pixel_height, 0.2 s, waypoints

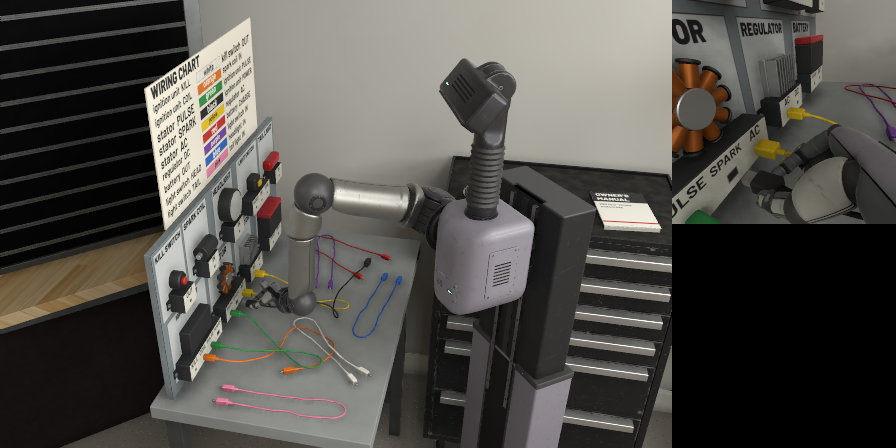R -218 1068 1485, -80 58 15, 18 -1 98, 6, tips 12 26 105, 13 51 106, 6 37 53, -9 36 46. Base. Camera 1122, 0 49 87, 100 1 0

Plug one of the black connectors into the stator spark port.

R252301056500499500494t503522492i504479491m500500500r500500501 B500500500
